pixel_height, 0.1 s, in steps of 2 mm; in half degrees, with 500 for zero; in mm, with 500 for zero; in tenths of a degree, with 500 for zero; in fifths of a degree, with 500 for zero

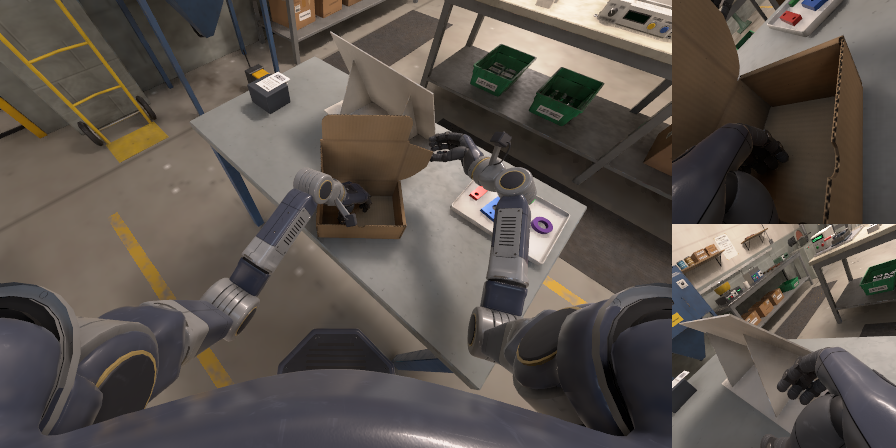R 257 489 517, -80 41 43, 47 0 88, 46, tips 15 16 125, 21 78 125, 4 77 125, -12 78 122, -28 80 109. L 53 637 397, 0 100 1, -81 1 -58, 65, tips 15 -5 124, 21 -86 125, 4 -86 125, -12 -87 121, -28 -89 109. Base. Head 0 60. Camera 1454, 0 87 50, 100 0 0

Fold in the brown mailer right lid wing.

R429152482500497500501t500500500i500500500m500500500r500500500l500500500 L352215404499500500499t501497501i500498500m499499501r500500500l500500500 B500500500
